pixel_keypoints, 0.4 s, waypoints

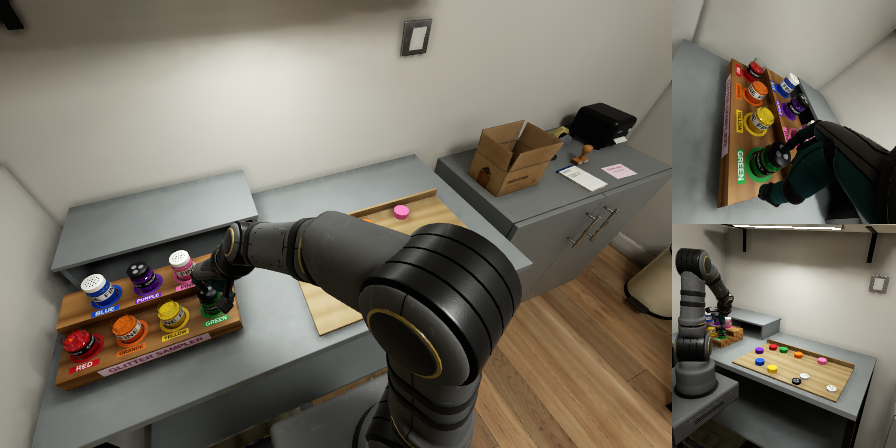R -236 138 611, -3 70 72, -93 -29 24, 30, tips 13 10 105, 13 69 105, 5 36 62. Base. Camera 1485, 0 -71 -71

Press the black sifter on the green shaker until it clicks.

R368536493398602490374589495t500498500i499503501m500500500 B500500500
